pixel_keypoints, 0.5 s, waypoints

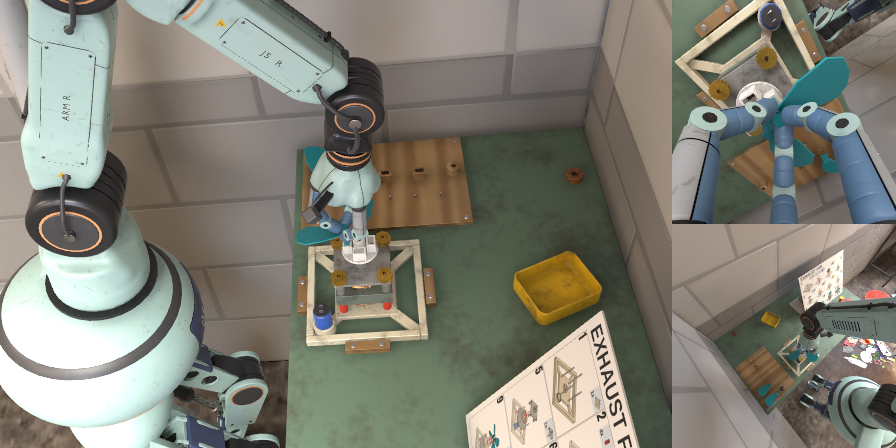R 7 4 1131, -6 63 77, -49 -70 53, 6, tips 0 -15 145, 4 4 144, -11 6 145. Base. Camera 1035, -10 -64 -77

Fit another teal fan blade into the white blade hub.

R511423504508513505502499502t500519489i492497496m518480483 B500500500
